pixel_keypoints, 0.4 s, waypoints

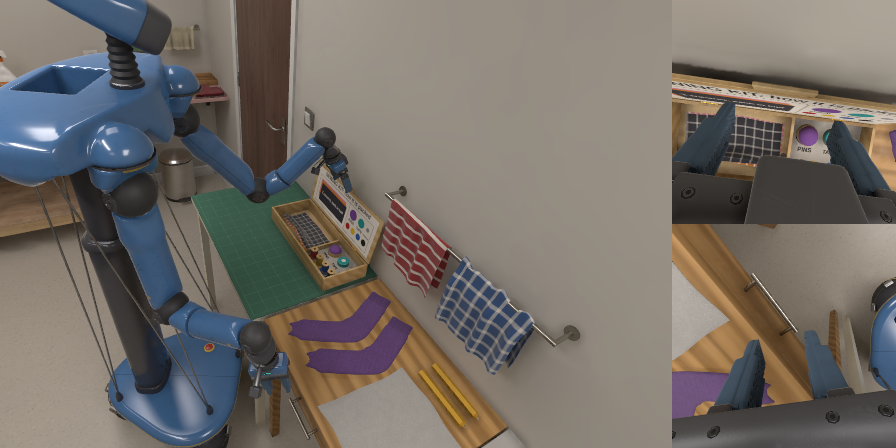R -156 445 1079, 16 78 60, -99 15 7, 40. L 25 -166 1571, 28 63 72, 46 57 -68, 92. Base. Camera 1108, 10 -79 -60

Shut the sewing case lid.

R431704500 L499400499514444501500423499 B500500500
